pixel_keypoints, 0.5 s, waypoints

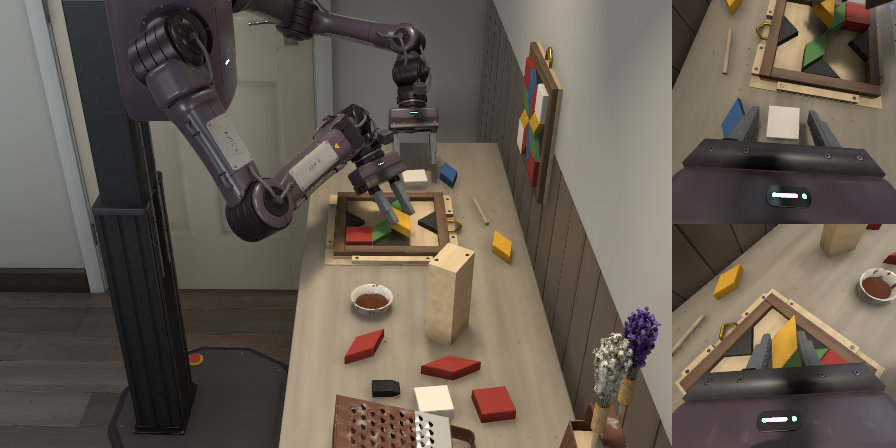R 130 -20 1648, 48 87 -4, -73 38 -56, 37. L 181 -143 1856, 5 99 -14, -100 4 -3, 70. Base. Camera 939, -2 -84 -54

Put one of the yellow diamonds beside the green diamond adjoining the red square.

R535411502568485495561491508 L574341505557418506596416505 B500500500
